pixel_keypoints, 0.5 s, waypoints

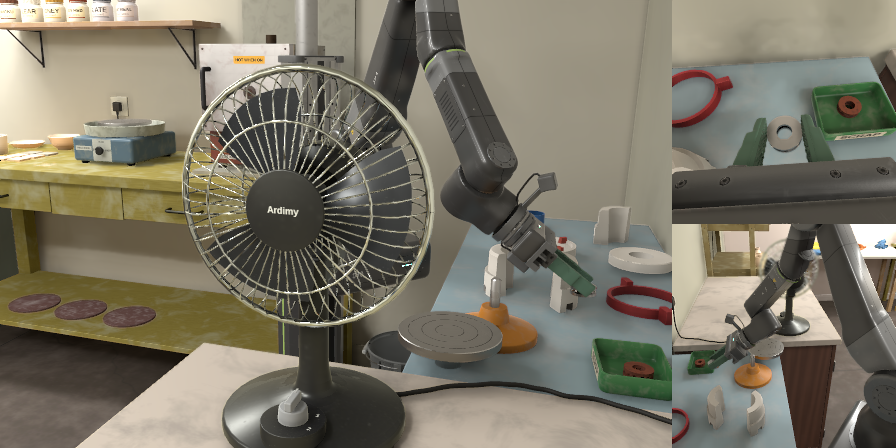R 381 90 986, 76 64 -10, -30 21 -93, 36. Camera 424, 1 -97 -25

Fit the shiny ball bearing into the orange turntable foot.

R619476513681548496675559508
